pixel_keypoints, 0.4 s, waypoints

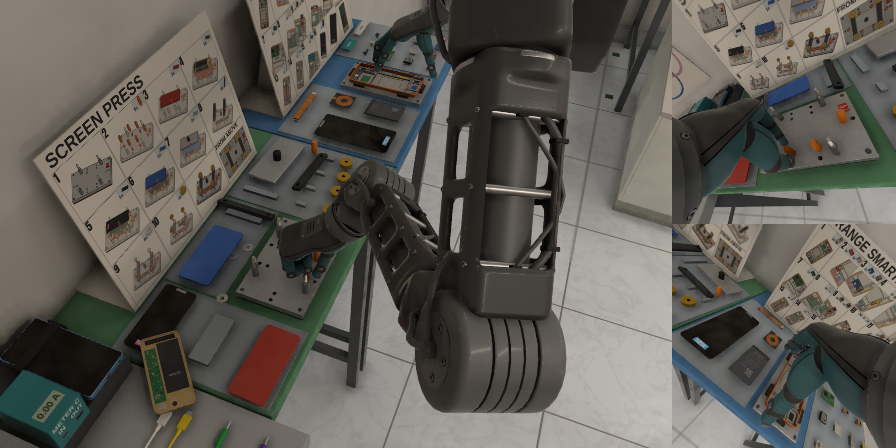R 147 -328 1279, -2 68 73, -98 -16 13, 96, tips 15 -12 123, 21 106 124, 4 106 125, -13 107 122. L -48 75 973, -2 68 74, 100 5 -2, 8, tips 15 -30 125, 15 -63 126, 7 -44 68, -10 -41 60. Base. Camera 801, 2 -68 -73

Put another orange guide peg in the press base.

Rt500500500i500500500r500500500 L469472482481551483460550484t500501500i500499500m500501505r500501505 B500500500
